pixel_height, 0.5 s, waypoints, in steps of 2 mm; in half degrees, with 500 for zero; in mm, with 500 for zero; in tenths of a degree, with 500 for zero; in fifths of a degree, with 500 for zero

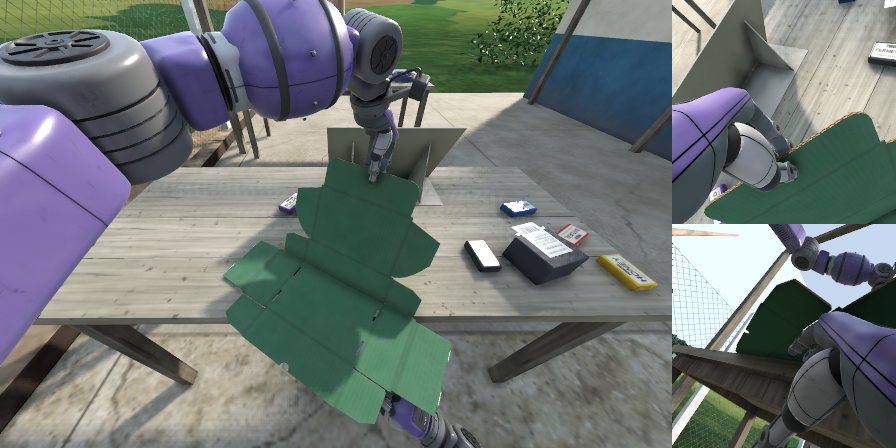R 59 609 114, -82 30 49, -26 -95 15, 72, tips 15 -12 123, 15 106 123, 6 44 74, -10 40 66. L 81 246 410, -14 97 -22, -51 -26 -82, 0, tips 15 -39 124, 23 -51 126, 3 -51 126, -12 -51 121. Base. Head 0 43. Camera 1291, 0 68 73, 100 0 0

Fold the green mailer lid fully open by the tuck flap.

R362388341500500500501t500500500i500500501m500500501r500500500 L345169514500457500500t502478490i497512495m501505497r500503499 B500500500
